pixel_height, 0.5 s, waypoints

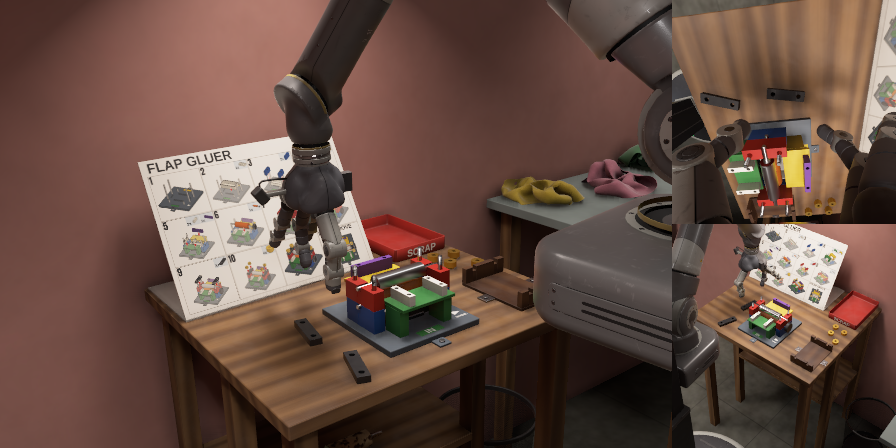R -47 427 1065, 1 100 0, -41 0 91, 91, tips 0 -58 176, 30 124 157, 0 56 178, -30 124 158. Base. Camera 547, -1 32 95, 100 4 0

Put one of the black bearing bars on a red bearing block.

R305302059499505501501t500500500i500501499m500500500r500501499 B500500500
